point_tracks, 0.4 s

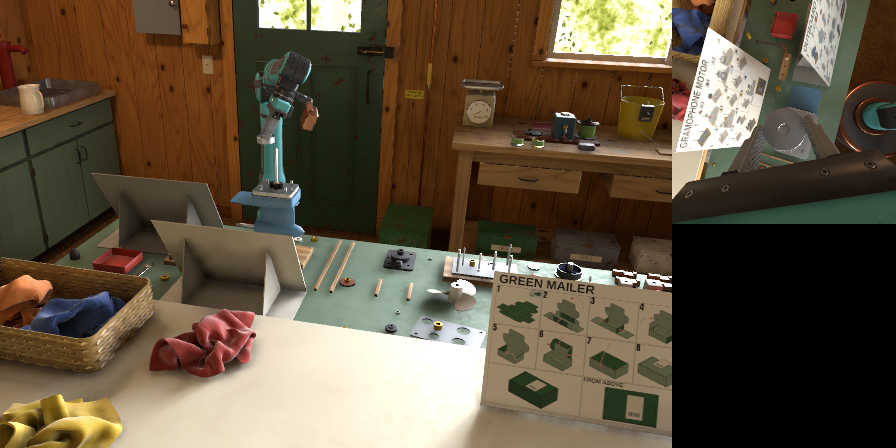R -221 -286 1882, -43 87 25, -24 -38 89, 55. Base. Camera 967, 2 -91 -41
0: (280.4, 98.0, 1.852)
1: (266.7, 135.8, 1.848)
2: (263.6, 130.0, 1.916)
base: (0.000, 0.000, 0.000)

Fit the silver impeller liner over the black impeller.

0: (290.4, 97.7, 1.862)
1: (276.7, 134.9, 1.863)
2: (272.6, 129.4, 1.920)
